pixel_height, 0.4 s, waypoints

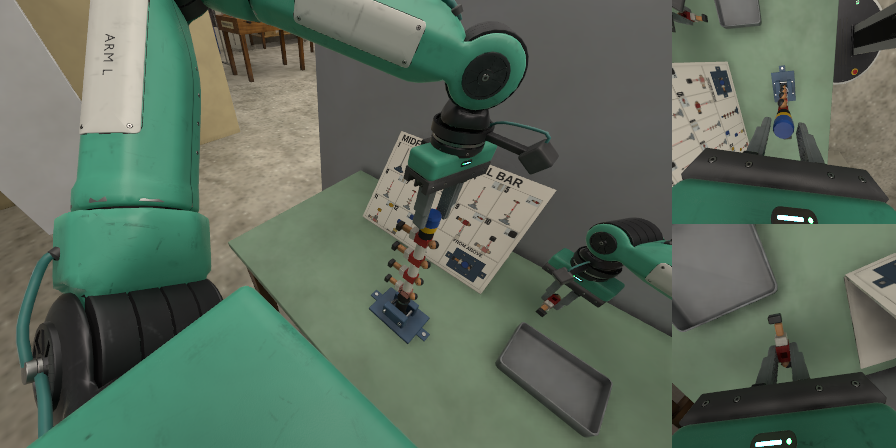R 505 544 312, 1 100 1, -51 0 86, 18. L 153 277 310, 0 100 0, -89 0 -46, 38. Base. Camera 608, 0 69 72, 100 0 0

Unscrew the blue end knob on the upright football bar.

R542333061500524501496 L431215330500601500501 B500500500
